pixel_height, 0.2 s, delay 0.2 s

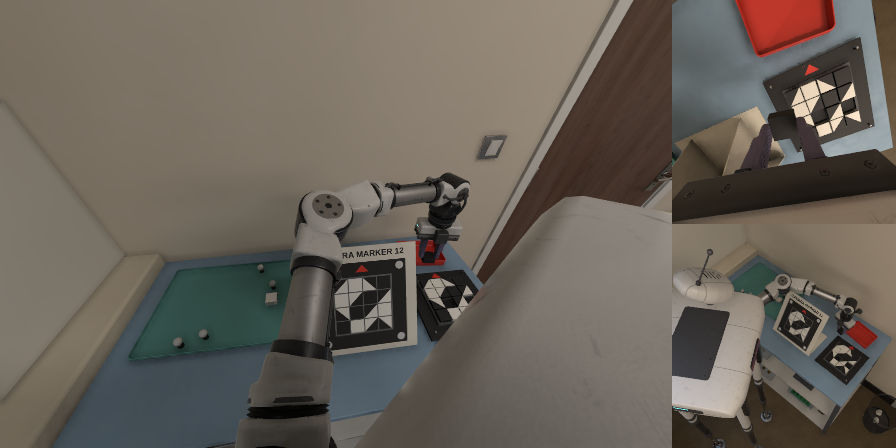R 287 488 498, 0 100 0, 100 0 -7, 35. Base. Head -40 37. Camera 663, 0 60 80, 100 0 0

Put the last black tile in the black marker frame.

R449282101500483500465
